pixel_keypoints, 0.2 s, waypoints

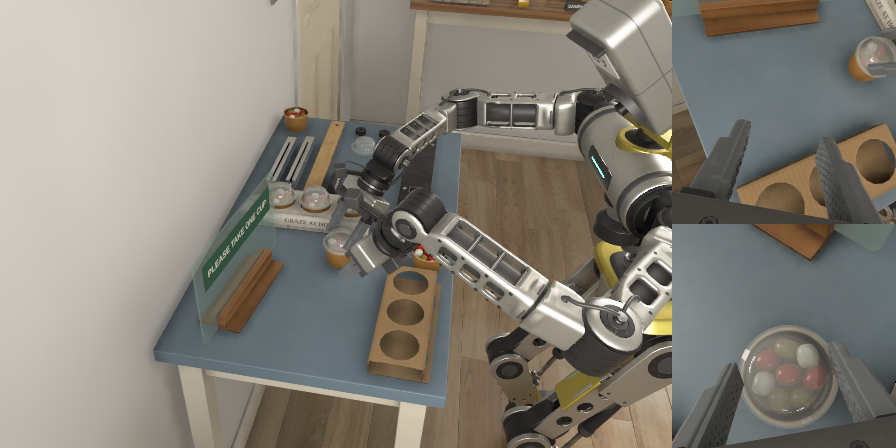R 10 25 1359, -50 82 28, -49 -54 69, 65. L 38 68 1065, -38 38 84, 72 -46 53, 50. Base. Camera 909, 2 -80 -60

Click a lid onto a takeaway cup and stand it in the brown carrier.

R532438493513522495495493492 L553519500 B500500500
